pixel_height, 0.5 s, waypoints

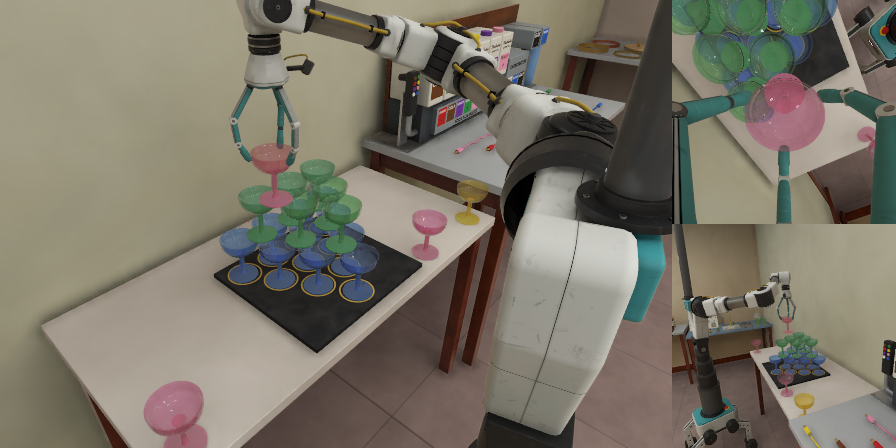R -131 398 878, 0 100 -1, -21 -1 -98, 84, tips 0 -47 199, 43 25 199, -43 24 199. Base. Camera 771, 0 55 84, 100 0 0

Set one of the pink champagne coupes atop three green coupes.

R303124389500500499485t500505499i494497500m506497500 B500500500
